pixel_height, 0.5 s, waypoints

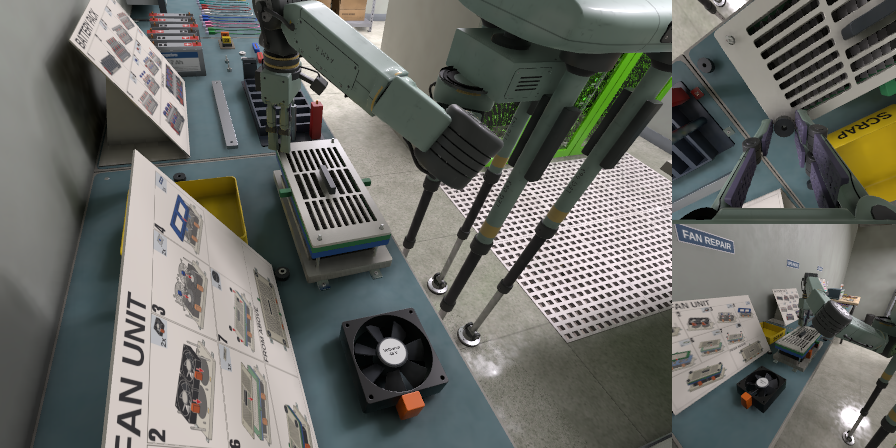R -74 400 652, 0 100 0, -21 0 -98, 28. Base. Camera 513, 7 70 71, 100 -9 0

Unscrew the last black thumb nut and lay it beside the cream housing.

R282137114500360500491
